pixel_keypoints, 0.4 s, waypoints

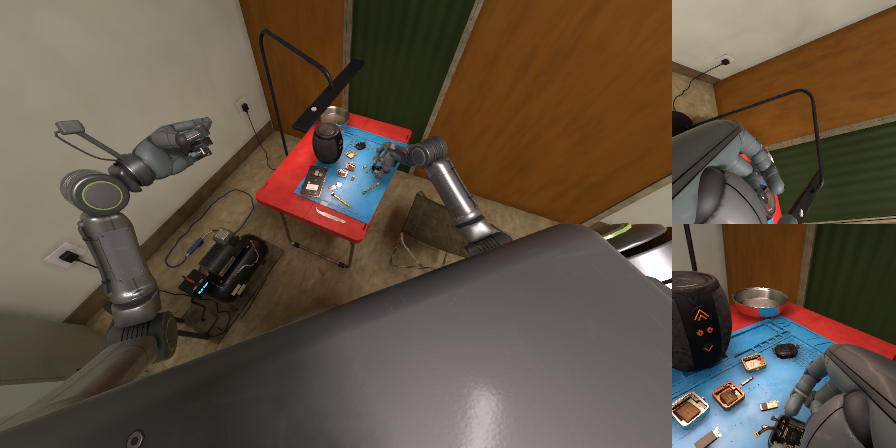R 144 -206 852, -47 45 76, 1 -85 52, 18, tips 21 30 129, 20 79 130, 8 54 75, -12 51 67, -26 50 61. L -271 -223 493, 90 -43 12, 36 54 -76, 12, tips 21 -35 128, 21 -77 129, 8 -52 88, -12 -48 79, -26 -46 71. Camera 654, 0 -52 -85

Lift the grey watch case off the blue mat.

R551387490530424493529417484t500504498i500495498m500500500r500500500l501499501 L325380532379355554379352541t500497500i500503501m500500500r500500500l500500500
